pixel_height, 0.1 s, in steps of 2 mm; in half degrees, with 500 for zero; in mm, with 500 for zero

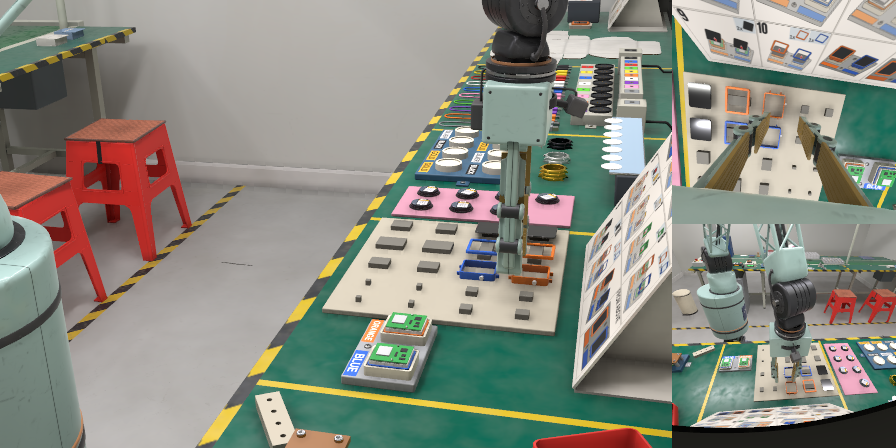R 226 507 1160, -1 100 -1, -28 -2 -96, 56. Camera 1371, -1 37 93, 100 4 0

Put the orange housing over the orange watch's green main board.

R519247427502500498500
